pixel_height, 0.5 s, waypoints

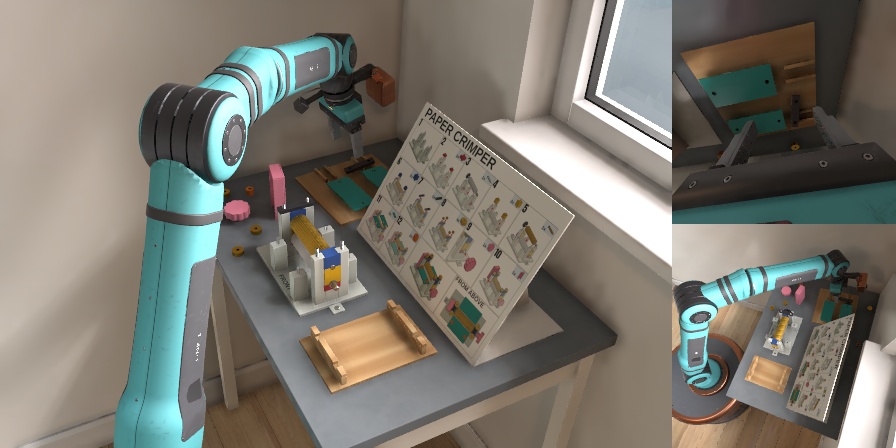R 21 796 1370, 14 98 14, -54 -5 84, 78. Camera 903, 0 60 80, 100 0 0

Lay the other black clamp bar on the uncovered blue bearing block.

R353152057504527496500
